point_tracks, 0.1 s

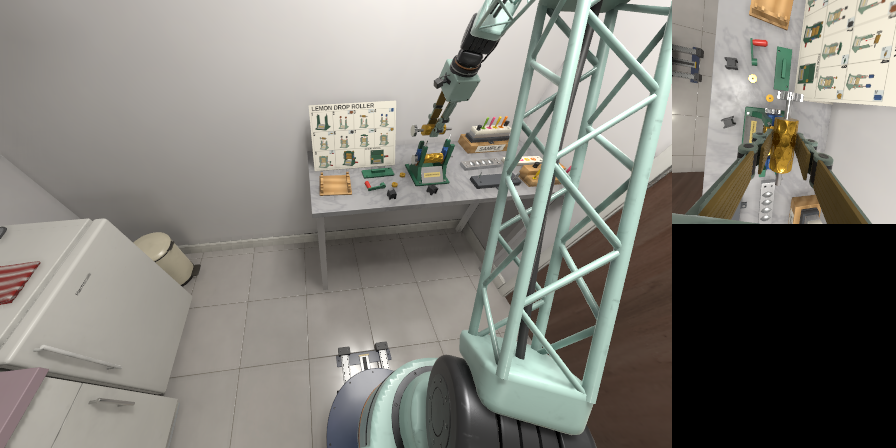R 410 -407 990, -3 42 90, -11 -90 42, 43. Base. Camera 741, 0 -65 -76
0: (445.9, 100.6, 0.881)
1: (434.8, 131.6, 0.977)
2: (430.7, 120.7, 1.003)
base: (0.000, 0.000, 0.000)

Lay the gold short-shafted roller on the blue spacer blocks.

0: (452.3, 103.6, 0.892)
1: (440.7, 133.3, 0.989)
2: (436.9, 124.0, 1.012)
